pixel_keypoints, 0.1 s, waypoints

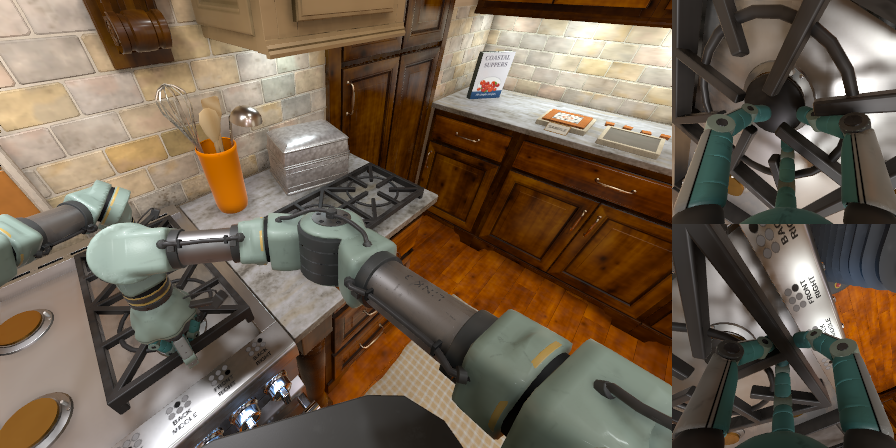R -276 233 516, 4 82 57, -28 56 -78, 10, tips 0 -14 146, 17 10 144, -6 1 146. L -505 104 727, -23 61 76, 95 -1 30, 32, tips 0 25 144, 22 -13 147, -21 -6 145. Base. Head -14 41. Camera 589, 0 -75 -66

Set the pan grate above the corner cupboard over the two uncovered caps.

R323628505356677510343703502t500522486i472484482m528487475 L286502471320543480287546471t500518503i501500500m494488502 B500500500 E499500
